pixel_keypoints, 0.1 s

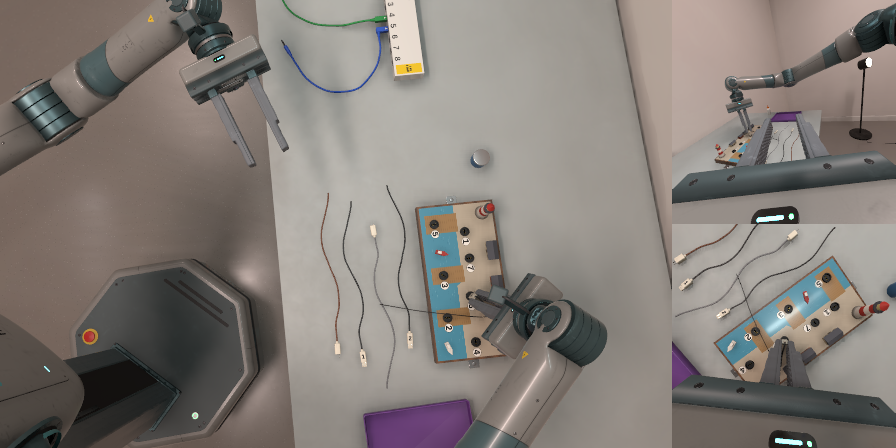R 266 141 945, -19 -2 98, 62 -77 10, 10. L -108 -113 792, 45 89 -4, -89 45 -2, 45. Camera 1010, 0 -14 -99

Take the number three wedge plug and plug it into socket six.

R673629517636618515643606514 L397287501412404501449376501
